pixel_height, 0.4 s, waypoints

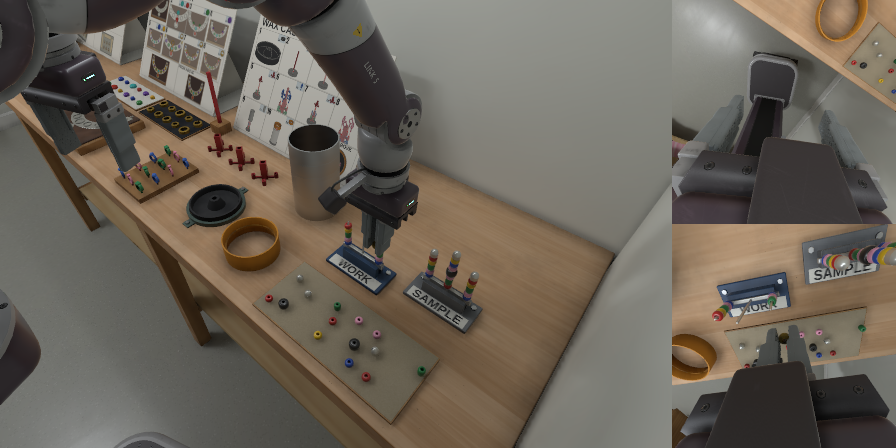R 60 464 433, 0 100 -1, 75 -1 -66, 13. L -321 299 449, 0 100 0, 93 0 -37, 94. Base. Camera 592, -1 70 71, 100 1 0

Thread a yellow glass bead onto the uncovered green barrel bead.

R381228127501500500497 L096149293 B500500500
